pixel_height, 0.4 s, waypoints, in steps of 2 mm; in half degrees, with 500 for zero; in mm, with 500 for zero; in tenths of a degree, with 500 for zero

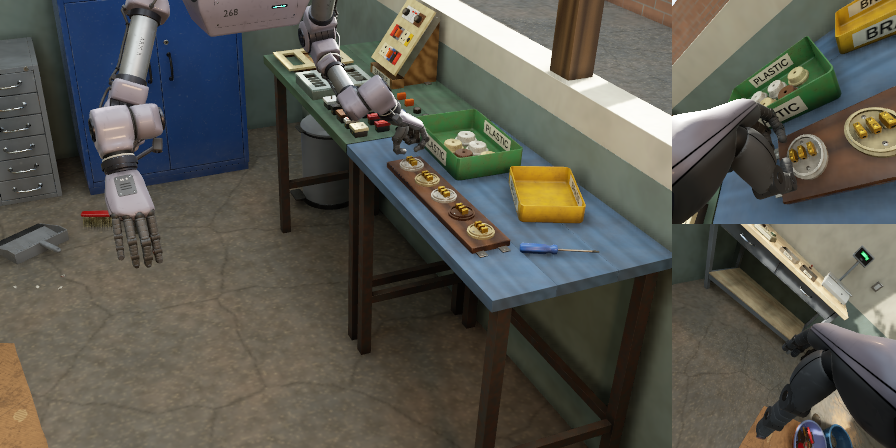R -357 822 1338, 0 100 0, 42 0 -91, 96, tips 15 -12 123, 26 105 124, 5 106 125, -16 106 122, -40 102 103. L 199 1009 2114, 0 100 0, -84 0 -55, 12, tips 16 -28 108, 23 -65 109, 5 -44 74, -11 -40 67, -27 -38 60. Base. Camera 1820, 0 50 86, 100 0 0

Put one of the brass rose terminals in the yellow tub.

R144242499 L408161391500500500501t500500500i500500500m500499500r500500500l500500500 B500500500
